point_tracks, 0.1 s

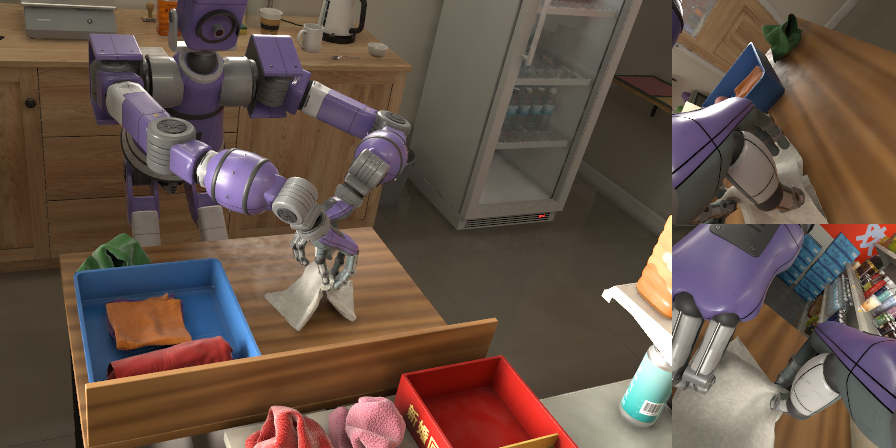R -8 111 1437, -11 88 47, 92 -9 39, 0, tips 14 34 125, 20 50 125, 4 49 126, -13 47 122. L -45 69 1521, -8 94 34, 91 -7 40, 50, tips 15 -15 124, 21 -79 125, 4 -79 125, -12 -80 121. Base. Camera 927, 16 -84 -52
0: (337.8, 225.9, 1.381)
1: (326.9, 277.1, 1.433)
2: (335.8, 275.8, 1.441)
3: (0.014, 0.034, 0.125)
4: (0.020, 0.050, 0.125)
5: (0.004, 0.049, 0.126)
6: (-0.013, 0.047, 0.122)
10: (318.1, 202.5, 1.480)
11: (329.0, 252.8, 1.536)
12: (299.6, 255.8, 1.507)
13: (0.015, -0.015, 0.124)
14: (0.021, -0.079, 0.125)
15: (0.004, -0.079, 0.125)
16: (-0.012, -0.080, 0.121)
base: (0.000, 0.000, 0.000)

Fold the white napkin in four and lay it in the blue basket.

0: (337.7, 225.8, 1.381)
1: (326.8, 277.0, 1.433)
2: (335.7, 275.8, 1.441)
3: (0.017, 0.056, 0.117)
4: (0.020, 0.038, 0.121)
5: (0.005, 0.042, 0.122)
13: (0.015, -0.014, 0.124)
